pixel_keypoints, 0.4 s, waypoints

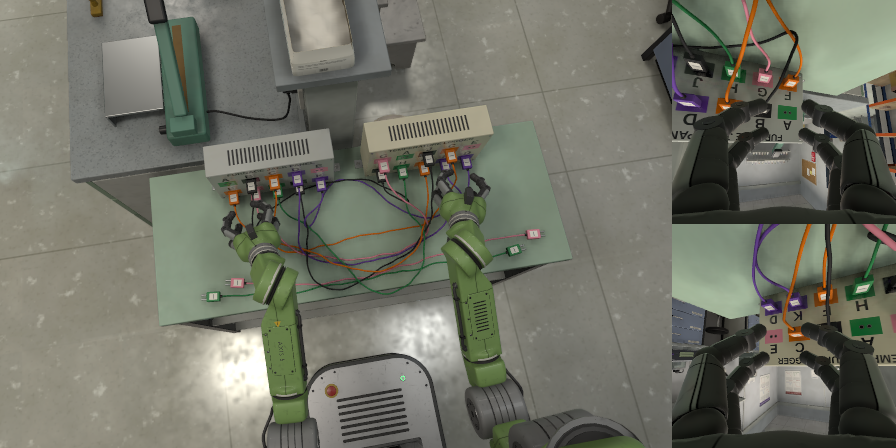R 282 -94 1091, 15 -60 79, -98 -19 4, 36, tips 18 -26 147, 18 26 147, -18 26 147, -18 -26 147. L -199 -16 1069, -36 -51 78, -89 45 -11, 36, tips 19 26 146, 18 -26 146, -18 -26 147, -18 26 147. Base. Camera 2014, 0 -25 -97

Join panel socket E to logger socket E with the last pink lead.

R652490489670468490652449495t500499500i500500500m500501500r500500500 L429549487397535486412509490t500500500i500500500m500500500r500500500 B500500500
